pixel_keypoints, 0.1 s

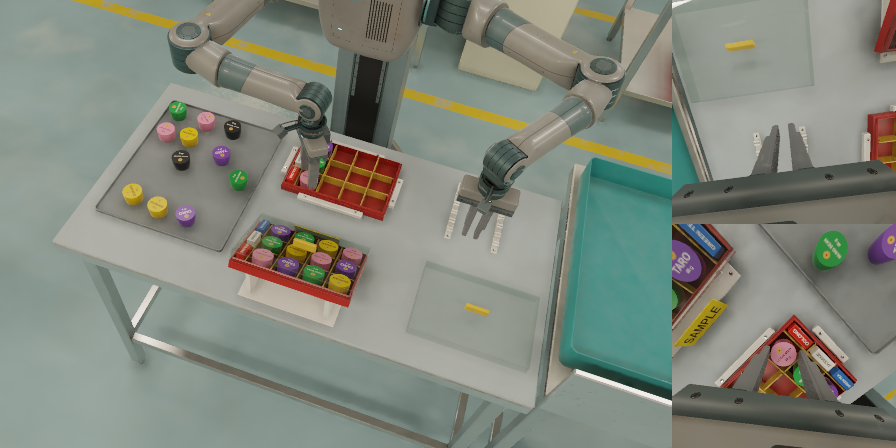R -72 -132 1590, -8 57 81, -31 -79 53, 52. L 330 17 1464, -9 57 81, -95 -30 11, 17. Base. Camera 1277, 8 -57 -81

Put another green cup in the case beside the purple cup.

R465370488468433489459402489 L647465500 B500500500
